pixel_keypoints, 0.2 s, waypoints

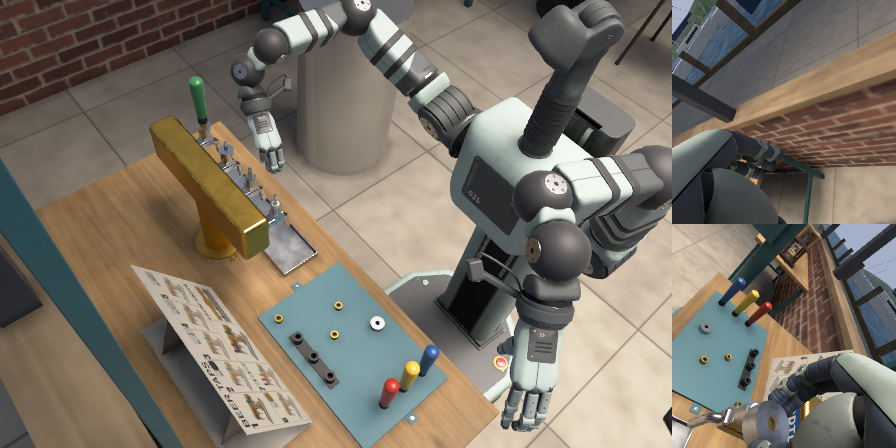R -139 -137 1213, -2 63 77, 36 73 -58, 29, tips 12 18 104, 20 60 105, 5 60 105, -9 35 47. L 223 211 723, -7 58 81, 8 -81 59, 81, tips 13 10 103, 18 -89 104, 3 -89 105, -11 -90 102. Base. Camera 1237, 7 -58 -81

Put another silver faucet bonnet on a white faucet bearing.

R413331497415388494422402502t500509498i499495499m500497499r500500500 L702684500664685500672797500 B500500500
